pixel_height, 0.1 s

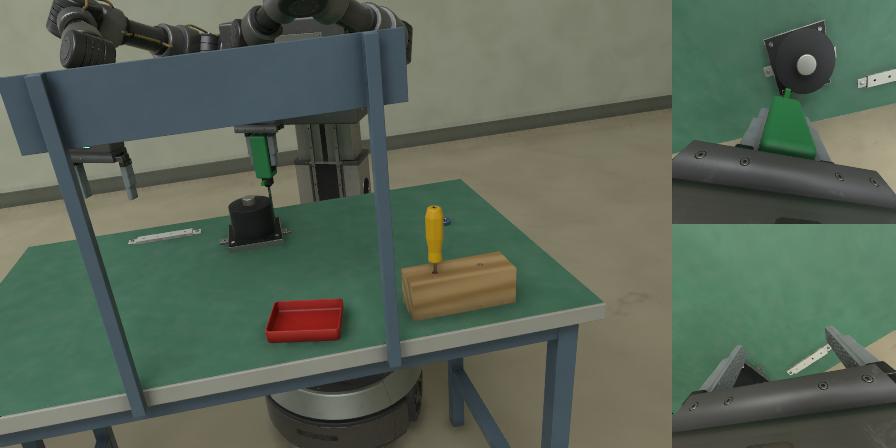R -521 374 1116, 0 100 0, -95 0 32, 110. L -217 398 1321, 0 100 0, -95 0 32, 42. Base. Camera 575, -4 41 91, 99 10 0

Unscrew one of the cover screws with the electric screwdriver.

R107192201 L264161172501500500488 B500500500
